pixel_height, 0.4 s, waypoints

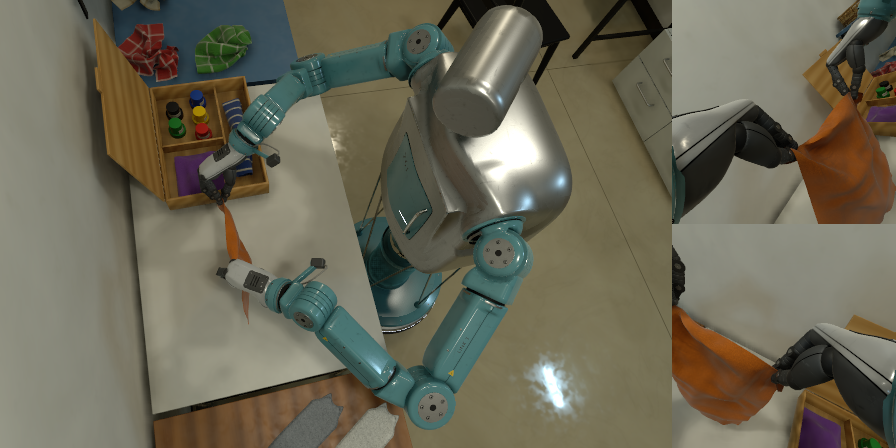R -141 1014 449, 0 92 -40, -96 -11 -26, 0, tips 15 40 125, 23 48 125, 5 48 126. L -92 974 263, -36 90 25, 87 42 -26, 0, tips 14 -38 125, 23 -47 125, 5 -49 126. Base. Camera 1275, 11 92 36, 99 -12 0

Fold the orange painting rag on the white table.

R216189277518504508500t503523490i497488495m500492496 L231277280496511502500t503476491i495513494m500508496 B500500500
